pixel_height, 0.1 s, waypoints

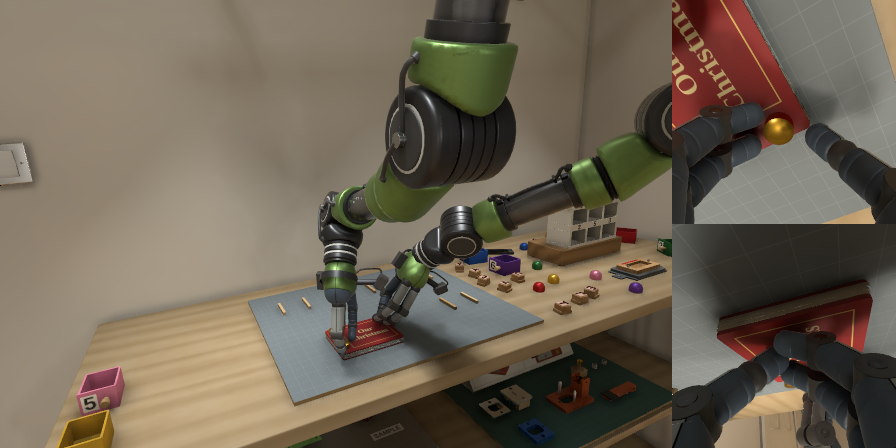R 70 374 706, -60 78 -16, 19 -5 -98, 0, tips 0 -5 145, 12 3 143, -12 4 146. L -10 375 629, 0 100 1, -19 1 -98, 27, tips 0 23 145, 12 -21 146, -12 -22 146. Base. Camera 415, -2 24 97, 100 7 0

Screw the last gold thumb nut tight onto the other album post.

R382318036500501499500t500501499i500502502m500500499 L344338040500432500501t500500500i500500500m500499500 B500500500
